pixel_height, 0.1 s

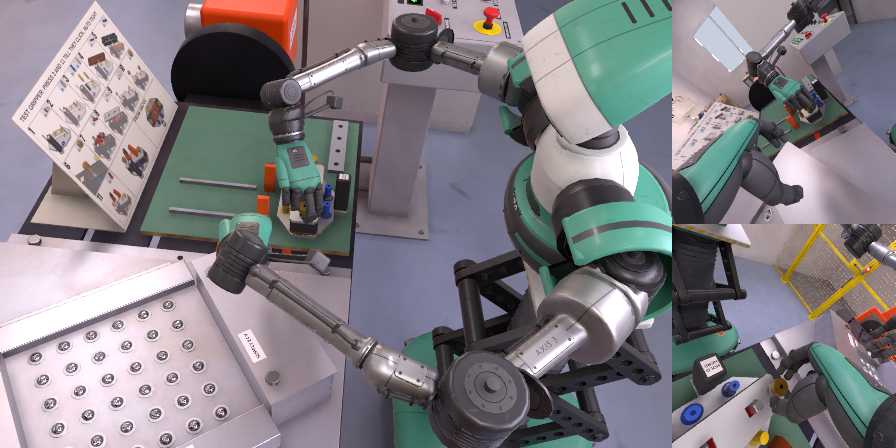R 3 859 849, -1 100 0, 39 0 -92, 32, tips 15 23 124, 24 70 126, 7 70 125, -9 40 65, -22 39 59. L -67 772 638, -1 98 21, 2 21 -98, 67, tips 15 -6 125, 24 -88 126, 6 -88 125, -10 -40 66, -21 -39 59. Base. Camera 951, 5 73 68, 100 -7 0

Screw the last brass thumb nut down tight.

R304206091501442500497t500502500i500497500m500500500r500500499l500500500 L258259178500500500501t500500500i500500500m500500500r500500500l500500499 B500500500
